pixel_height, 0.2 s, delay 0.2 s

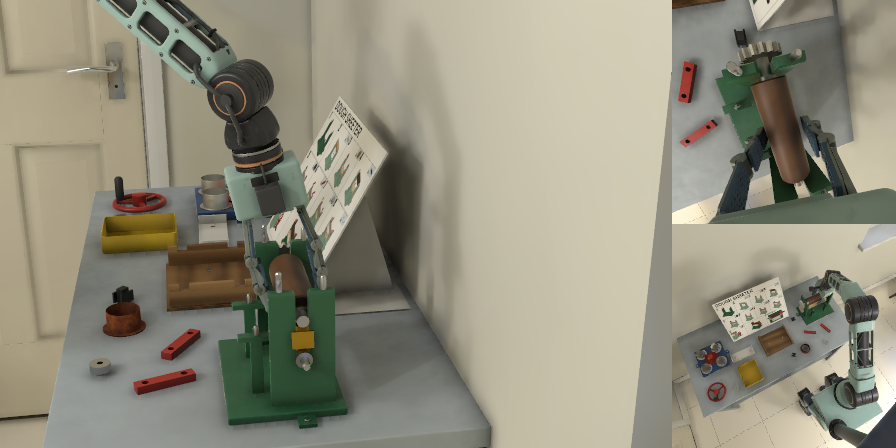R -61 523 1218, 21 98 3, 96 -21 16, 60. Base. Camera 658, 0 33 94, 100 1 0

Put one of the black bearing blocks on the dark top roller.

R292280147500500500505
